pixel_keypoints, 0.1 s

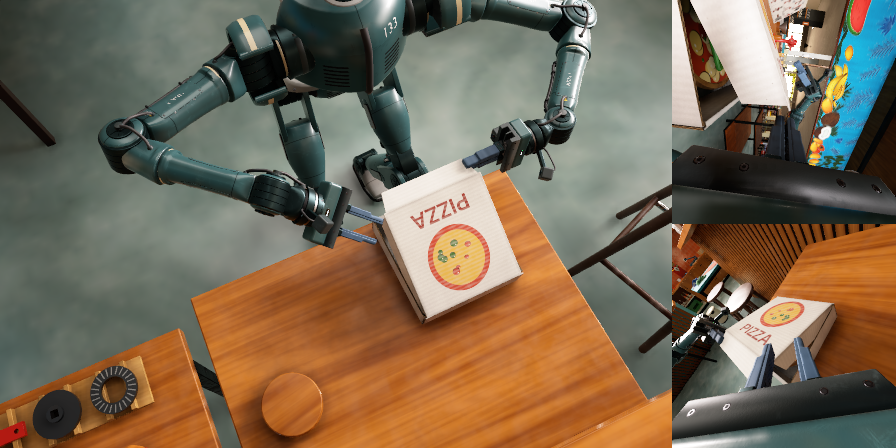R 67 11 1077, 87 29 41, -32 95 0, 29. L 269 -122 1169, -91 39 -13, -8 -46 -88, 2. Base. Camera 1189, -3 -38 -92

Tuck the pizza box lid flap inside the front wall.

R479478500 L681381509630409513630417506 B500500500
